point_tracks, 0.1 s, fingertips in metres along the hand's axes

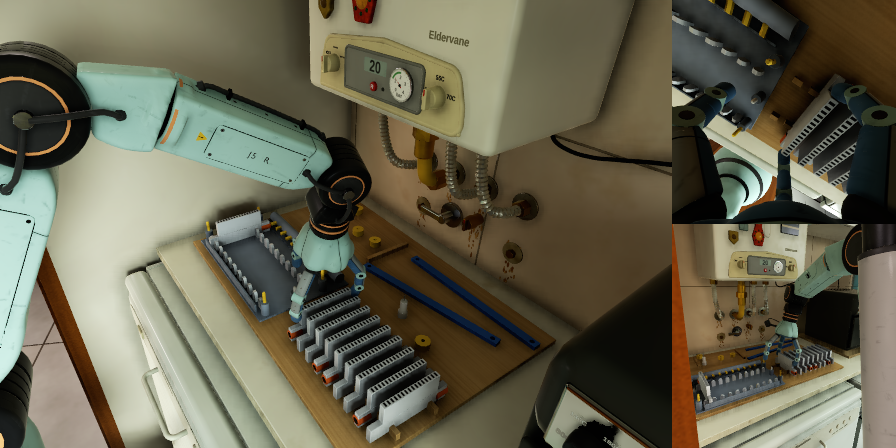R -34 110 786, -15 71 69, 54 64 -55, 116, tips 0 -67 147, 57 33 147, -57 33 146. Base. Camera 580, 1 -85 -53
0: (324.7, 239.0, 0.703)
1: (296.1, 259.9, 0.823)
2: (336.7, 316.7, 0.748)
3 thumb: (0.000, -0.067, 0.147)
4 index: (0.057, 0.033, 0.147)
5 middle: (-0.057, 0.033, 0.146)
base: (0.000, 0.000, 0.000)

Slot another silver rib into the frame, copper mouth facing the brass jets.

0: (324.7, 238.8, 0.703)
1: (298.6, 263.4, 0.818)
2: (333.6, 312.3, 0.753)
3 thumb: (0.000, -0.058, 0.148)
4 index: (0.043, 0.025, 0.148)
5 middle: (-0.042, 0.025, 0.147)
